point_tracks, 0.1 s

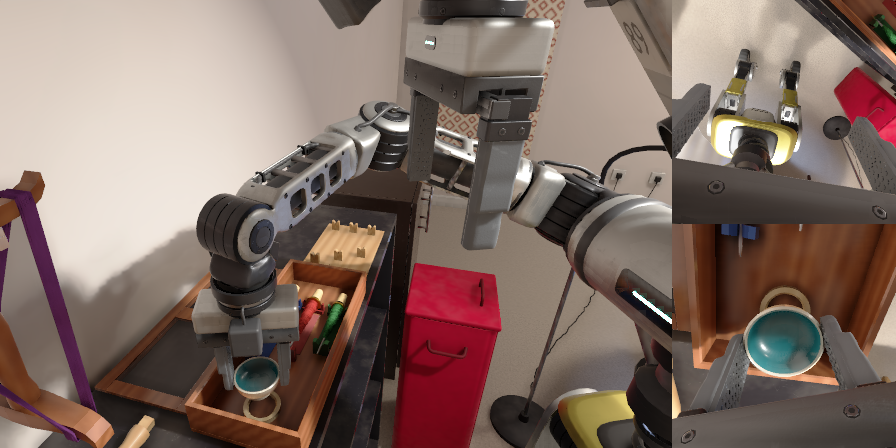R -99 188 495, 0 88 47, 100 -5 9, 56. L 84 -24 307, 0 88 47, -14 -47 87, 110. Base. Camera 469, 0 -88 -47
0: (245.8, 297.4, 0.439)
1: (224.7, 376.5, 0.491)
2: (286.8, 371.6, 0.498)
10: (468.4, 18.0, 0.251)
11: (416.8, 164.2, 0.364)
12: (483.1, 233.3, 0.251)
base: (0.000, 0.000, 0.000)

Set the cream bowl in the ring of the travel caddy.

0: (248.1, 309.9, 0.448)
1: (230.1, 386.2, 0.501)
2: (286.6, 381.4, 0.507)
